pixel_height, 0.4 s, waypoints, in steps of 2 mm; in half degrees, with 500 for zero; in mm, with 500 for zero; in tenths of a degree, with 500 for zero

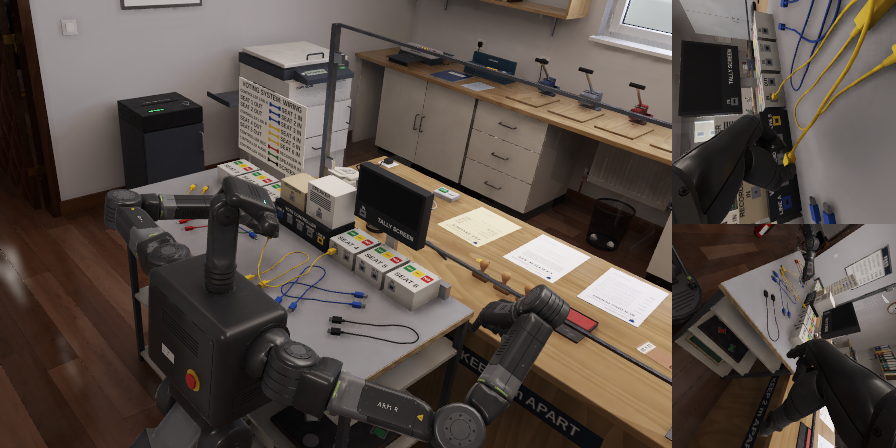R 446 868 1045, 25 94 24, -69 0 72, 72, tips 15 -12 123, 15 106 124, 6 44 74, -10 40 66, -22 39 59. L -129 1007 1678, 14 71 69, -98 1 19, 5, tips 16 -31 124, 16 -58 125, 7 -45 63, -10 -43 57, -22 -41 51. Base. Camera 1941, 4 49 87, 100 -9 0

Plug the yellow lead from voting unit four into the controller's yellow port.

R494340537500500500499t500500500i500500500m500500500r500500500l500500501 L295243456499558499495t501494498i501506498m500500501r500501500l500500500 B500500500
